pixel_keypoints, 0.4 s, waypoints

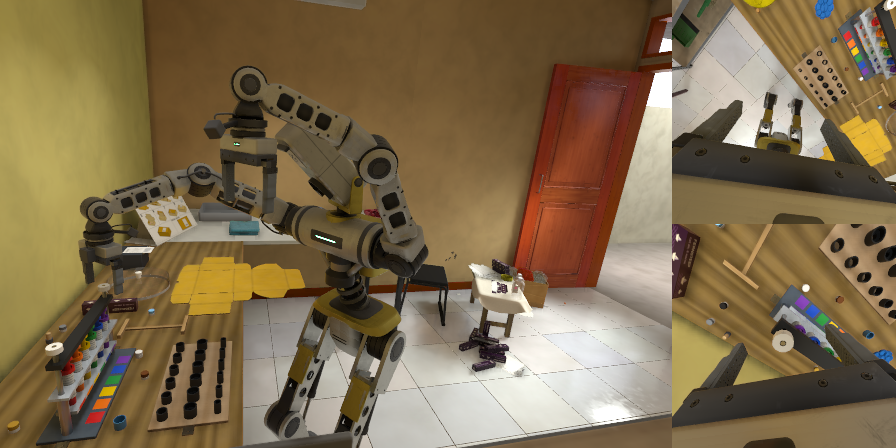R -634 164 1021, -7 96 27, 90 18 -40, 110. L -170 -45 718, -7 96 27, -76 -22 61, 110. Base. Camera 693, 7 -96 -27

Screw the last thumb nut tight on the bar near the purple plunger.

R265507491252563487287578496 L412368500 B500500500
